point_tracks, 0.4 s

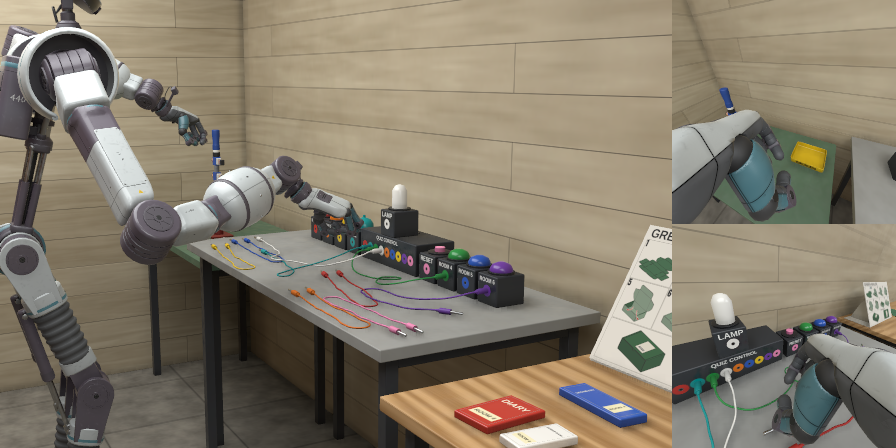R 17 35 2336, 22 79 57, 93 1 -38, 10, tips 24 37 133, 26 80 135, 9 54 93. L -488 -279 3030, 44 90 -2, -39 17 -91, 10, tips 25 -36 133, 26 -80 136, 8 -54 93. Base. Camera 553, -1 -98 -17
0: (331.4, 200.6, 2.268)
1: (336.2, 235.6, 2.342)
2: (346.2, 235.8, 2.331)
3: (0.024, 0.037, 0.133)
4: (0.026, 0.080, 0.135)
5: (0.009, 0.054, 0.093)
10: (183.7, 114.9, 3.032)
11: (196.1, 145.3, 3.016)
12: (200.6, 144.6, 3.043)
13: (0.025, -0.036, 0.133)
14: (0.026, -0.080, 0.136)
15: (0.008, -0.054, 0.093)
base: (0.000, 0.000, 0.000)

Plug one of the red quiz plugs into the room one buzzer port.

0: (339.4, 209.1, 2.208)
1: (336.3, 244.5, 2.284)
2: (347.4, 244.5, 2.281)
3: (0.025, 0.036, 0.133)
4: (0.026, 0.080, 0.136)
10: (183.8, 114.9, 3.032)
11: (196.2, 145.3, 3.016)
12: (200.6, 144.6, 3.044)
13: (0.024, -0.036, 0.133)
14: (0.025, -0.080, 0.136)
